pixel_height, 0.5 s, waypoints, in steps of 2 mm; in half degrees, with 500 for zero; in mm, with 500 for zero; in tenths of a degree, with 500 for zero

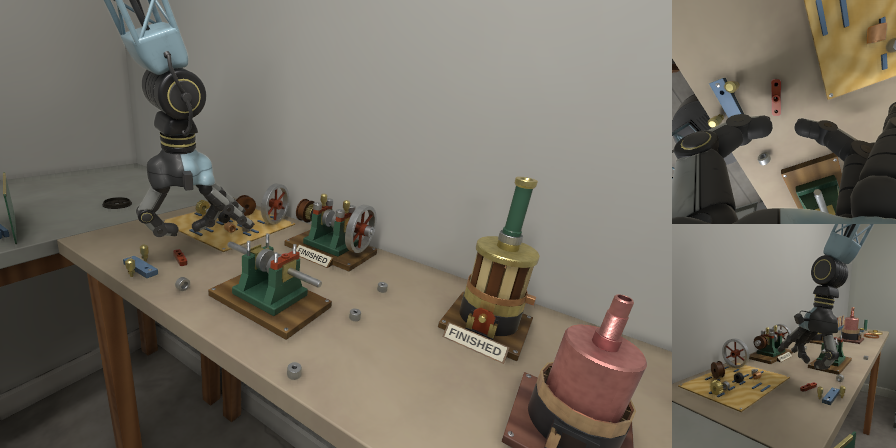R -280 321 719, -4 99 14, 84 -5 53, 26, tips 0 -26 158, 30 125 157, 0 23 160, -30 123 159. Base. Camera 1253, 3 36 93, 100 -9 0

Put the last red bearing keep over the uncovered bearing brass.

R180244447502488501501t500501499i500499500m500500500r500502498 B500500500
